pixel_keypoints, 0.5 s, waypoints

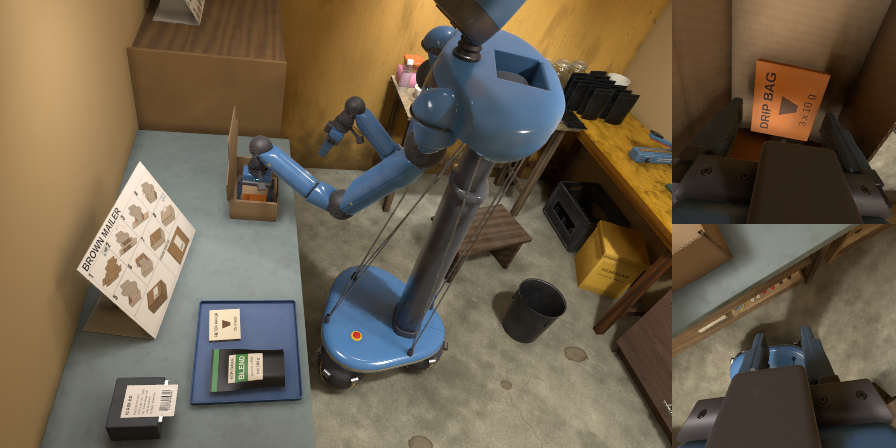R -46 -287 1822, -51 57 64, 20 -65 73, 40. L -290 -95 1677, -22 68 70, 97 11 20, 94. Base. Camera 1983, 16 -71 -69

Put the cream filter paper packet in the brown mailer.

R503355500 L429424435435465443402453432 B500500500
